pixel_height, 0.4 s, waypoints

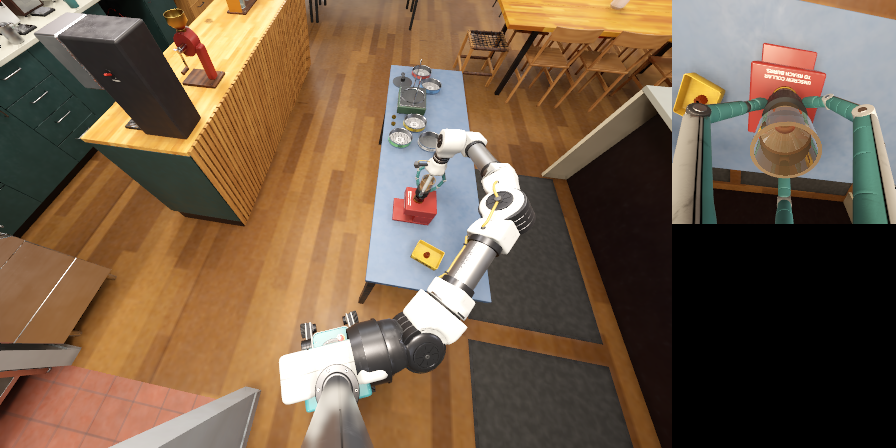R 401 881 639, 0 100 0, 52 0 86, 53, tips 0 -32 198, 29 17 199, -28 17 199. Base. Camera 1088, 0 89 46, 100 1 0

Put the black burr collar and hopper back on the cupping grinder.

R422190199500496500485t500525493i466478487m533479487 B500500500
